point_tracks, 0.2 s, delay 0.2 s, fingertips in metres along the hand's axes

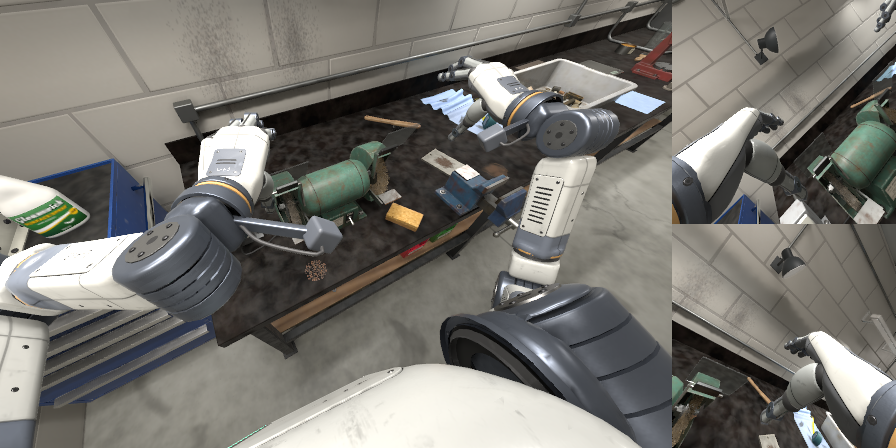R 233 -241 459, -21 -14 97, -23 -96 -19, 96, tips 15 -12 123, 21 106 124, 4 106 125, -13 107 122, -28 104 102. L -106 -85 353, -5 -6 100, 2 100 6, 96, tips 15 12 123, 21 -106 124, 4 -106 125, -13 -107 122, -28 -104 102. Camera 1484, 0 -58 -81
0: (503.7, 76.5, 0.342)
1: (452.4, 134.6, 0.469)
2: (444.9, 74.9, 0.448)
3 thumb: (0.015, -0.012, 0.123)
4 index: (0.021, 0.106, 0.124)
5 middle: (0.004, 0.106, 0.125)
6 ring: (-0.013, 0.107, 0.122)
7 little: (-0.028, 0.104, 0.102)
10: (238.5, 148.9, 0.233)
11: (268.7, 206.1, 0.357)
12: (266.2, 131.5, 0.349)
13 thumb: (0.015, 0.012, 0.123)
14 index: (0.021, -0.106, 0.124)
15 middle: (0.004, -0.106, 0.125)
16 ring: (-0.013, -0.107, 0.122)
17 little: (-0.028, -0.104, 0.102)

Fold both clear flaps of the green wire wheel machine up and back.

done
